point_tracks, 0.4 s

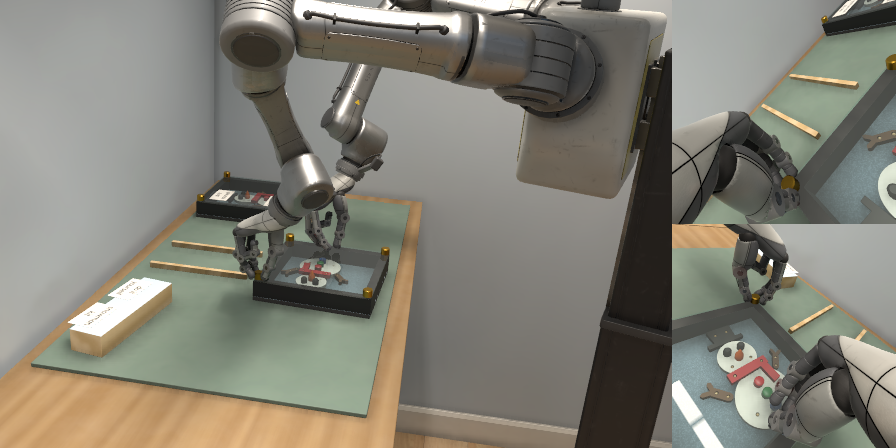R -10 40 1507, 13 97 19, -97 17 -19, 5, tips 17 40 134, 25 61 135, 7 61 135, -11 43 72. L -147 92 1351, -6 93 35, 86 23 -45, 10, tips 17 -38 134, 26 -67 136, 6 -62 135, -11 -46 60. Base. Camera 635, 6 -93 -35
0: (322.7, 186.6, 1.484)
1: (336.0, 240.6, 1.509)
2: (324.7, 242.6, 1.504)
3: (0.017, 0.040, 0.134)
4: (0.025, 0.061, 0.135)
5: (0.007, 0.061, 0.135)
6: (-0.011, 0.043, 0.072)
10: (260.2, 212.1, 1.309)
11: (264.8, 272.8, 1.344)
12: (252.2, 268.8, 1.358)
13: (0.017, -0.038, 0.134)
14: (0.026, -0.067, 0.136)
15: (0.006, -0.062, 0.135)
16: (-0.011, -0.046, 0.060)
base: (0.000, 0.000, 0.000)

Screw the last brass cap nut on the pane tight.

0: (322.7, 188.9, 1.487)
1: (338.2, 242.4, 1.512)
2: (322.7, 245.2, 1.506)
4: (0.025, 0.061, 0.136)
5: (0.008, 0.080, 0.142)
10: (259.9, 209.3, 1.310)
11: (266.5, 269.0, 1.350)
12: (250.5, 266.8, 1.355)
13: (0.017, -0.037, 0.134)
14: (0.026, -0.068, 0.136)
15: (0.006, -0.063, 0.135)
